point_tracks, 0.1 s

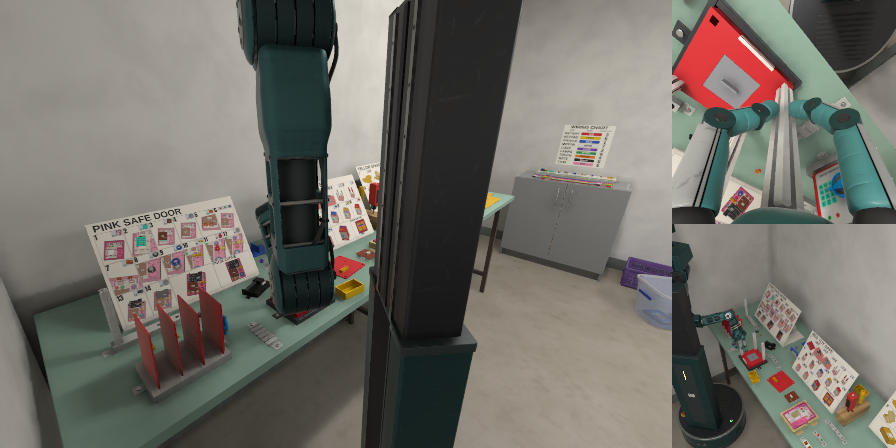R -109 172 832, 0 93 36, -47 32 -82, 14, tips 0 -14 152, 12 7 152, -15 9 152. Base. Camera 559, 1 -94 -35
0: (292.9, 246.3, 0.788)
1: (298.6, 283.1, 0.846)
2: (291.5, 289.3, 0.818)
3: (0.000, -0.014, 0.152)
4: (0.012, 0.007, 0.152)
5: (-0.015, 0.009, 0.152)
base: (0.000, 0.000, 0.000)

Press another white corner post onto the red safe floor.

0: (293.0, 246.4, 0.788)
1: (297.2, 284.4, 0.840)
2: (293.0, 288.0, 0.824)
3: (-0.001, -0.007, 0.149)
4: (0.001, 0.003, 0.147)
5: (-0.003, 0.001, 0.145)
